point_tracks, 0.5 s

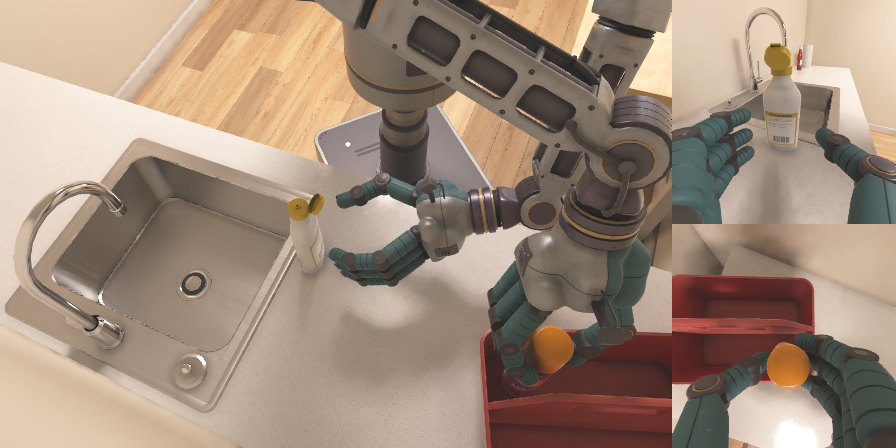R 308 184 744, 2 77 64, -100 -3 7, 51, tips 0 -37 232, 37 30 233, 0 42 236, -37 30 233. L 25 13 989, -95 15 28, 2 -87 50, 109, tips 0 70 231, 37 -67 234, 0 -67 234, -37 -67 234. Camera 968, -10 -49 -86
0: (568.3, 293.1, 0.668)
1: (571.0, 350.5, 0.742)
2: (521.0, 347.9, 0.747)
3: (0.000, -0.037, 0.232)
4: (0.037, 0.030, 0.233)
5: (0.000, 0.042, 0.236)
6: (-0.037, 0.030, 0.233)
10: (408.9, 220.6, 0.956)
11: (347.9, 201.7, 1.021)
12: (347.7, 259.5, 0.957)
13: (0.000, 0.070, 0.231)
14: (0.037, -0.067, 0.234)
15: (0.000, -0.067, 0.234)
16: (-0.037, -0.067, 0.234)

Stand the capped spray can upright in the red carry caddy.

0: (559.9, 302.1, 0.698)
1: (558.6, 356.2, 0.772)
2: (520.8, 354.4, 0.776)
3: (0.000, -0.030, 0.230)
5: (0.000, 0.028, 0.233)
10: (409.0, 220.4, 0.955)
11: (347.9, 201.3, 1.021)
12: (347.7, 259.5, 0.957)
14: (0.037, -0.068, 0.234)
15: (0.000, -0.068, 0.234)
16: (-0.037, -0.068, 0.234)
